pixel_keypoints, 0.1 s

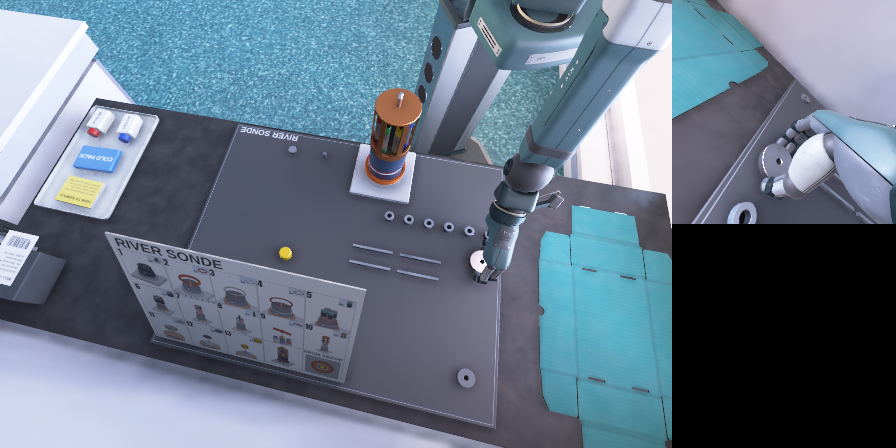R 336 86 719, 2 37 93, -27 90 -35, 48, tips 15 13 124, 24 76 125, 6 77 125. Base. Camera 732, -2 -36 -93

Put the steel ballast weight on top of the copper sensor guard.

R670531500646540496643571504t501519497i499492499m500492498 B500500500
